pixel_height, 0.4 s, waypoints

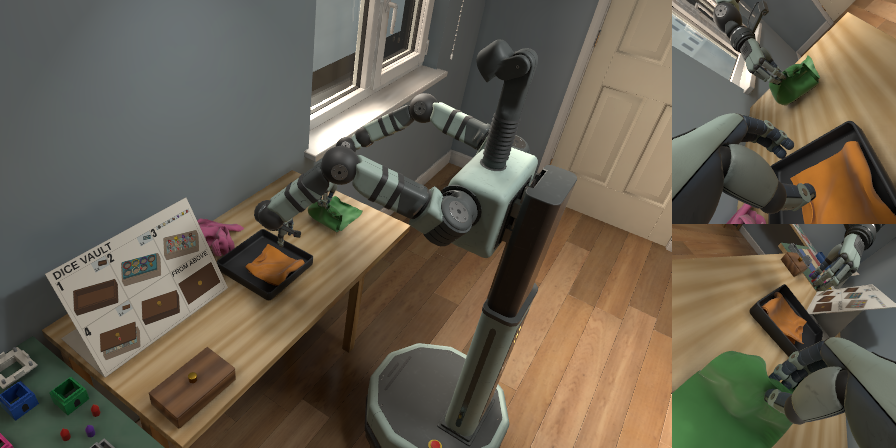R 50 1096 1501, -4 100 -8, -60 -9 -79, 1, tips 13 34 103, 20 47 105, 5 47 104, -8 37 47. L -74 1050 1255, 2 100 8, -26 8 -96, 40, tips 13 -13 105, 20 -66 105, 5 -66 106, -8 -34 55. Base. Camera 1194, 5 62 79, 100 -8 0

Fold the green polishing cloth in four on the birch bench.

R329197111497500502499t501511496i499492497m500495498r500500500 L283237144500500500499t500500500i500500500m500500500r500500499
